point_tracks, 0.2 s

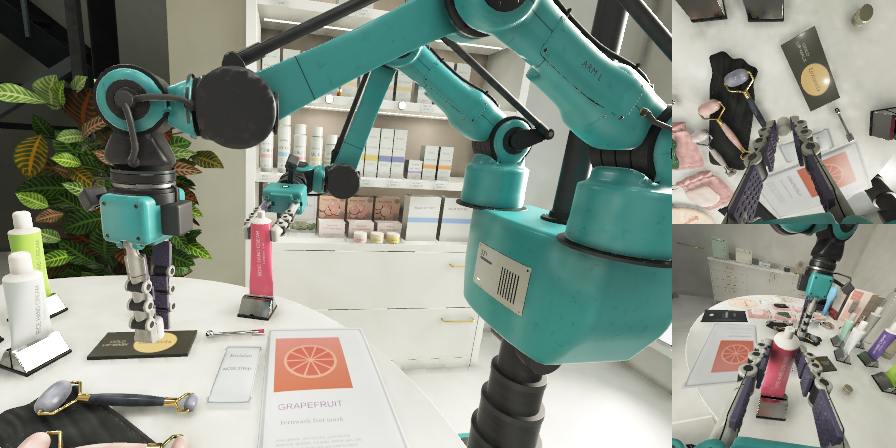R -128 10 607, -16 47 -87, -99 -9 14, 35. L -225 119 426, -7 97 25, 9 -24 97, 20. Camera 320, 7 -97 -24
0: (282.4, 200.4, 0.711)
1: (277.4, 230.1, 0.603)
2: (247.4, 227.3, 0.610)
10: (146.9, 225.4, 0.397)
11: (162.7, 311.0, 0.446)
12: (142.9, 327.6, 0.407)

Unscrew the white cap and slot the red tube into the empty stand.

0: (282.3, 200.4, 0.710)
1: (275.9, 229.8, 0.603)
2: (248.9, 227.4, 0.610)
10: (147.6, 262.9, 0.407)
11: (158.4, 347.0, 0.446)
12: (148.7, 356.7, 0.426)
